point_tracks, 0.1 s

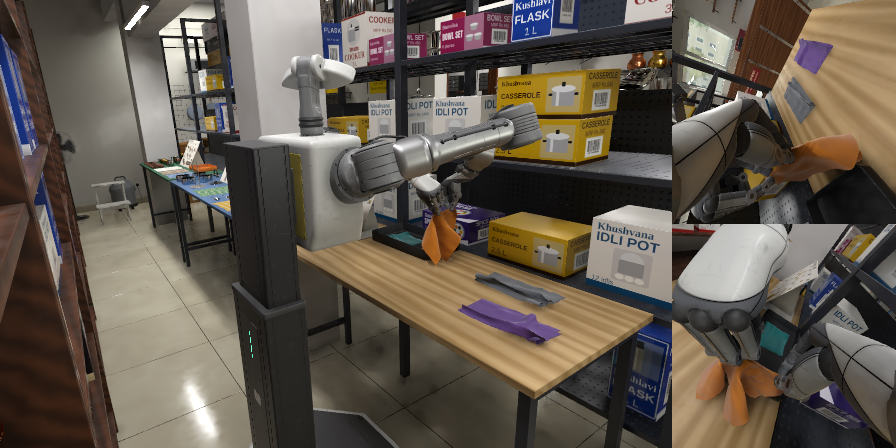R 418 -59 1552, 2 96 27, -48 -23 85, 0, tips 18 44 133, 18 59 134, 7 49 68, -11 46 60. L 356 -45 1514, 43 77 48, -53 -21 82, 0, tips 17 -43 136, 18 -58 136, 7 -49 68, -11 -47 61. Base. Camera 597, -6 -96 -28
0: (451.4, 174.1, 1.520)
1: (451.5, 207.3, 1.543)
2: (447.6, 206.3, 1.560)
3: (0.018, 0.044, 0.133)
4: (0.018, 0.059, 0.134)
5: (0.007, 0.049, 0.068)
6: (-0.011, 0.046, 0.060)
10: (423.9, 183.0, 1.457)
11: (433.1, 209.9, 1.522)
12: (437.1, 210.9, 1.506)
13: (0.017, -0.043, 0.136)
14: (0.018, -0.058, 0.136)
15: (0.007, -0.049, 0.068)
16: (-0.011, -0.047, 0.061)
base: (0.000, 0.000, 0.000)

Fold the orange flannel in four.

0: (450.7, 173.7, 1.518)
1: (450.8, 207.0, 1.542)
2: (447.0, 205.9, 1.559)
3: (0.019, 0.057, 0.127)
4: (0.020, 0.047, 0.129)
6: (-0.011, 0.046, 0.061)
10: (423.1, 182.7, 1.456)
11: (432.4, 209.5, 1.521)
12: (436.5, 210.6, 1.505)
13: (0.019, -0.056, 0.132)
14: (0.019, -0.049, 0.132)
15: (0.007, -0.048, 0.068)
16: (-0.011, -0.046, 0.061)
base: (0.003, -0.003, 0.001)
